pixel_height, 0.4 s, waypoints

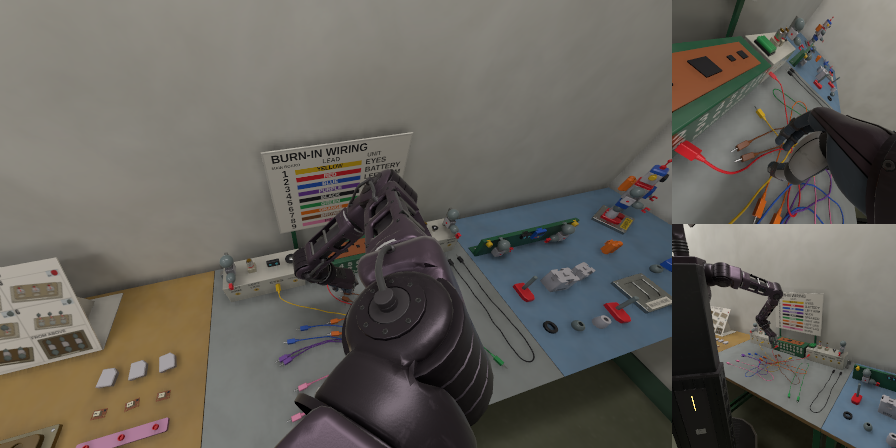R 19 683 387, 0 100 0, 97 0 23, 23, tips 13 21 104, 20 57 105, 5 57 105, -8 34 56, -18 33 50. Base. Head -60 46. Camera 795, 0 72 69, 100 0 0

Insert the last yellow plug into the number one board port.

R374281088511477501501t500500500i500500500l500500499 B500500500 E501500
